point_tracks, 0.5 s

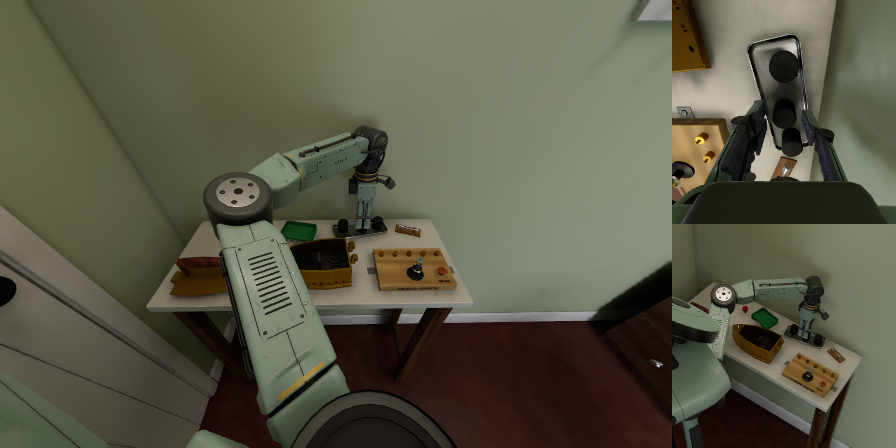R 83 -20 723, 0 75 66, -1 -66 75, 46. Base. Camera 520, 0 -75 -66
0: (364.0, 184.5, 0.644)
1: (361.8, 223.5, 0.698)
2: (359.8, 210.5, 0.748)
base: (0.000, 0.000, 0.000)

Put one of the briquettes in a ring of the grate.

0: (363.8, 188.0, 0.652)
1: (361.6, 226.2, 0.706)
2: (359.6, 213.2, 0.756)
